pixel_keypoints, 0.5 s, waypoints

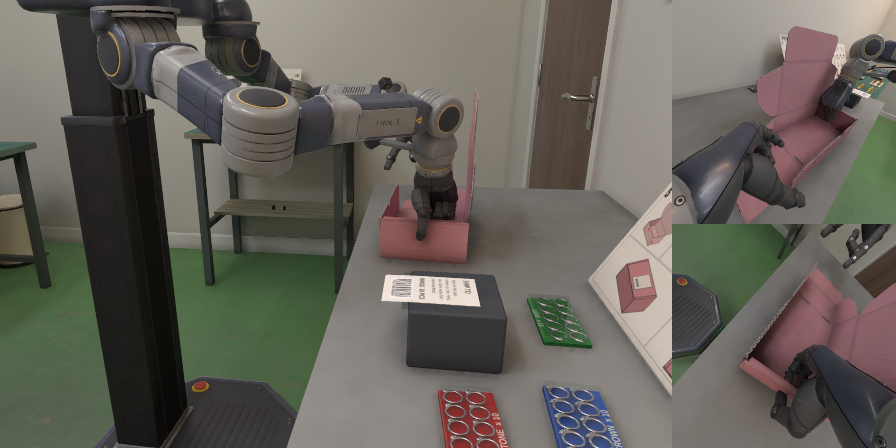R 154 34 921, -4 100 0, 21 1 98, 2, tips 20 33 106, 20 54 101, 6 47 64, -10 43 53, -22 42 51. L 161 -133 1195, -38 87 -33, -81 -14 56, 50, tips 15 -2 126, 15 -91 127, 6 -44 73, -10 -41 65, -21 -39 59. Base. Camera 1158, -1 -95 -32

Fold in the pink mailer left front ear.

R587439505583539508584539502t500514492i500496500m500499500r499500503l501500500 L580344485553415512577415494t500500499i500499498m500500502r500500501l501500501 B500500500
